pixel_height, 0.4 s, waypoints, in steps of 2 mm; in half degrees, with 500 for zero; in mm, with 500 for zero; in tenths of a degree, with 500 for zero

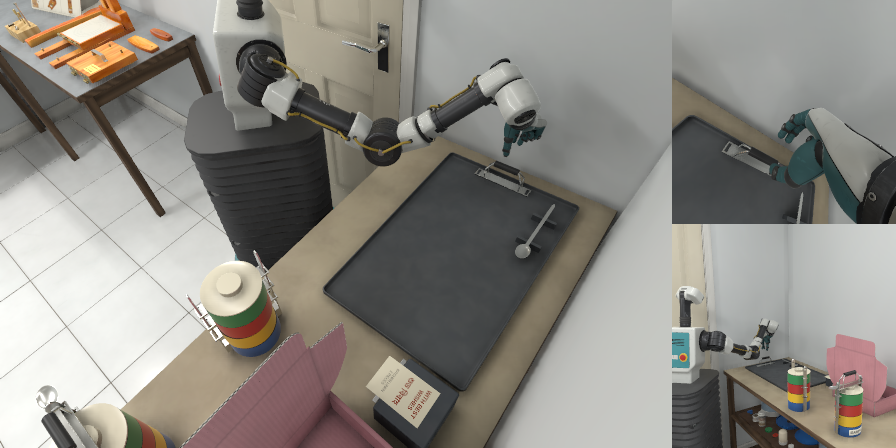R 391 730 821, 0 100 0, 66 0 75, 42, tips 15 18 124, 24 75 125, 6 75 125, -10 40 66, -22 39 59. Base. Camera 1649, -7 77 63, 100 9 0

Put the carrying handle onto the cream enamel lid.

R510144461500500500501t500500500m500500500r500500500l501500499 B504498511
